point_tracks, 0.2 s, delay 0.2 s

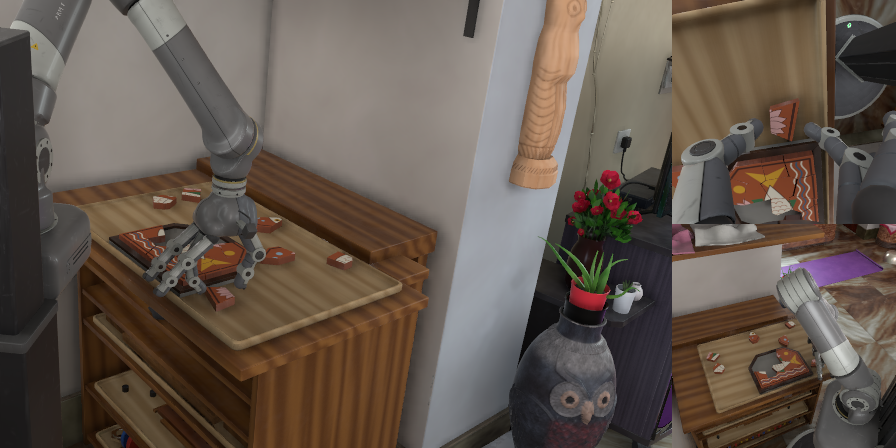R -213 104 1393, -13 92 36, -86 8 -51, 56, tips 0 -41 176, 30 124 157, 0 38 178, -30 125 157. Base. Camera 706, 10 -92 -38
0: (225.0, 219.5, 1.349)
1: (238.6, 277.0, 1.412)
2: (200.4, 281.7, 1.374)
3: (0.000, -0.041, 0.176)
4: (0.030, 0.124, 0.157)
5: (0.000, 0.038, 0.178)
6: (-0.030, 0.125, 0.157)
base: (0.000, 0.000, 0.000)

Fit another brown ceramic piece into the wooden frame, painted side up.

0: (224.6, 227.2, 1.355)
1: (235.2, 284.5, 1.415)
2: (203.3, 288.6, 1.383)
3: (0.000, -0.034, 0.176)
5: (0.000, 0.032, 0.178)
6: (-0.030, 0.124, 0.157)
